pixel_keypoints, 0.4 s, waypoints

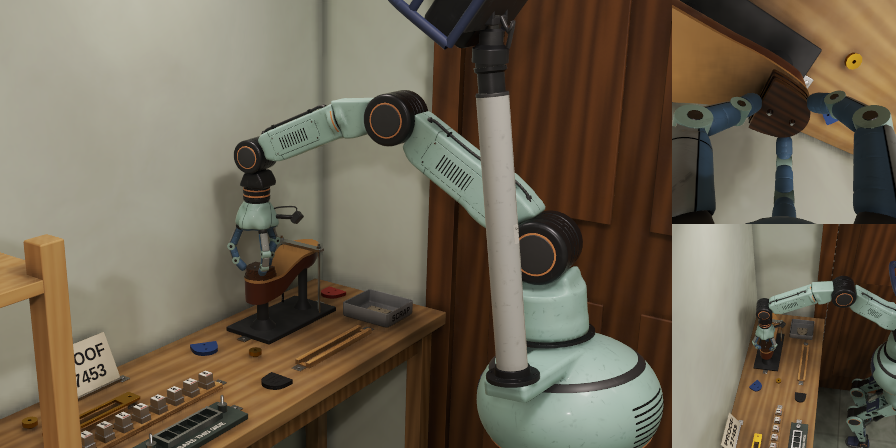R -175 91 2022, -1 96 28, -60 22 -77, 49, tips 0 -32 146, 28 17 146, -28 16 146. Camera 827, 0 -96 -29

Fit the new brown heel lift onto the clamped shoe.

R421483500433553503409567497t500492500i507504500m493504500
